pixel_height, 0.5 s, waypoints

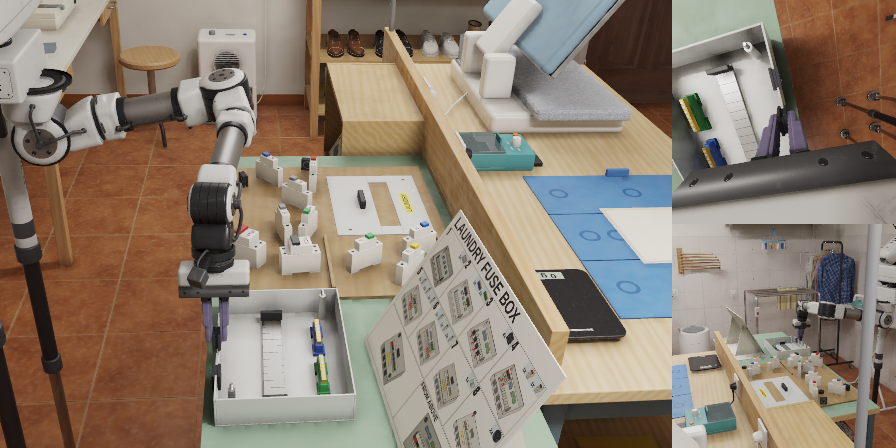R -166 795 1005, 2 98 -20, -100 0 -9, 12. Base. Camera 881, 2 50 87, 100 -4 0

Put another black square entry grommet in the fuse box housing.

R216336078512500501488 B500500500
